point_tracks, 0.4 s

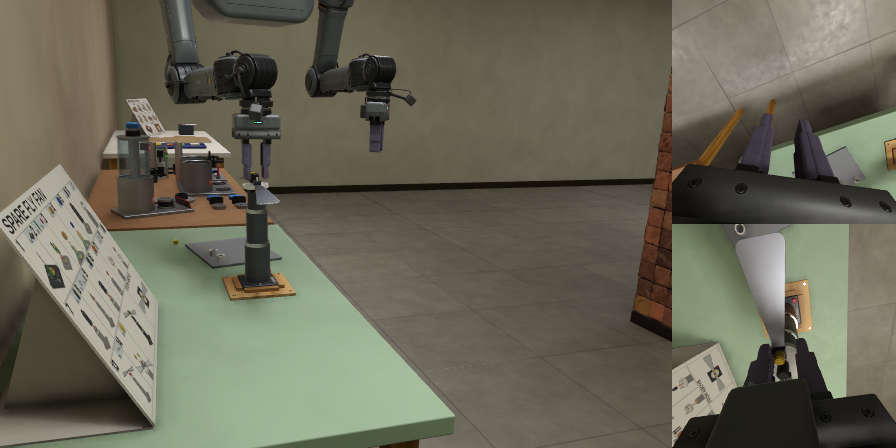R -171 -110 1254, -3 97 23, 95 -4 30, 28. L 111 -213 1627, -3 97 24, -25 22 -94, 27. Base. Camera 438, 3 -97 -23
0: (255.1, 114.5, 1.226)
1: (243.9, 171.7, 1.247)
2: (266.0, 171.4, 1.261)
10: (377.3, 101.9, 1.599)
11: (373.6, 146.9, 1.605)
12: (376.7, 145.3, 1.649)
base: (0.000, 0.000, 0.000)

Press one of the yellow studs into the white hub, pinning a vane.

0: (254.9, 113.0, 1.225)
1: (243.7, 170.3, 1.246)
2: (265.8, 170.0, 1.261)
10: (377.3, 102.0, 1.599)
11: (373.6, 147.0, 1.605)
12: (376.7, 145.4, 1.649)
